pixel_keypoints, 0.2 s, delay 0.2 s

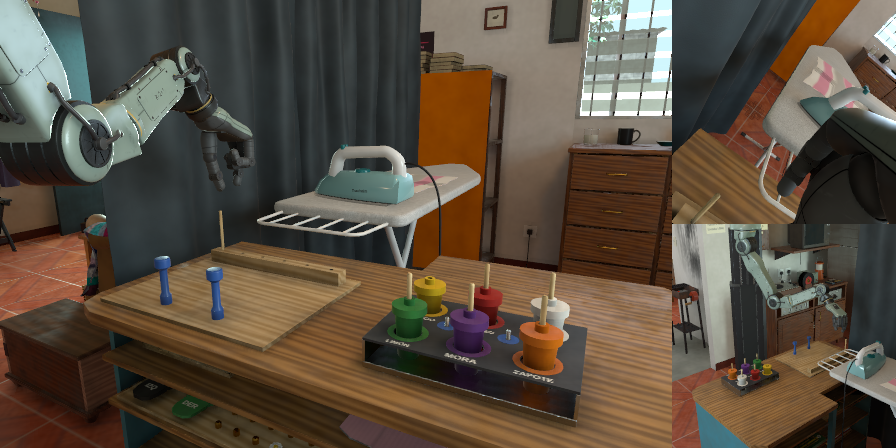R -236 -96 1021, 5 96 28, 52 -26 81, 18, tips 20 30 149, 20 82 150, 8 53 90, -14 48 79. Base. Camera 349, -1 -97 -23

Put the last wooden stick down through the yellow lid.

R377374545377456542390449547t500500500i499500500m500500500r500500499 B500500500
